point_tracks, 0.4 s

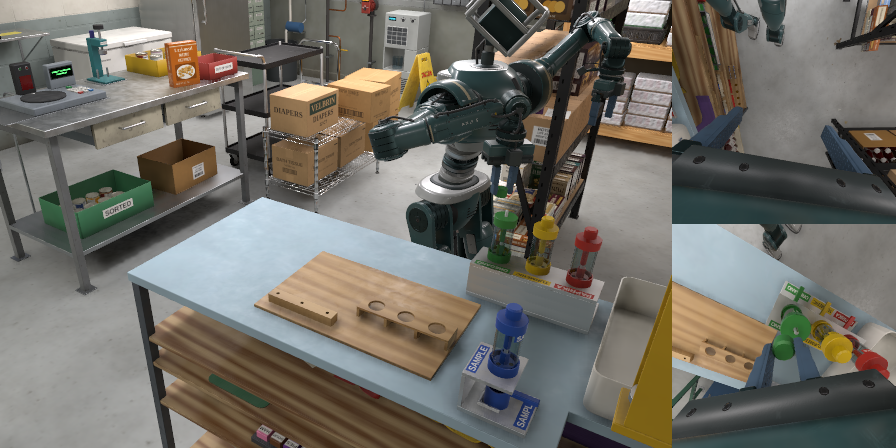R 409 -87 1378, -1 89 46, 99 -5 12, 28. L 821 -331 1736, -1 89 47, 72 -32 62, 110. Base. Camera 861, 1 -88 -47
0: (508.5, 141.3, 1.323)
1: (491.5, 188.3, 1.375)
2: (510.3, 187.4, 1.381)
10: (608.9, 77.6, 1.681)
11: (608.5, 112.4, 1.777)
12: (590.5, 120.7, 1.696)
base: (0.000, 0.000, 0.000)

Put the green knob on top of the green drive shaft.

0: (517.7, 143.5, 1.322)
1: (506.1, 190.2, 1.376)
2: (513.9, 189.8, 1.379)
10: (608.8, 77.6, 1.681)
11: (608.3, 112.5, 1.777)
12: (590.4, 120.8, 1.697)
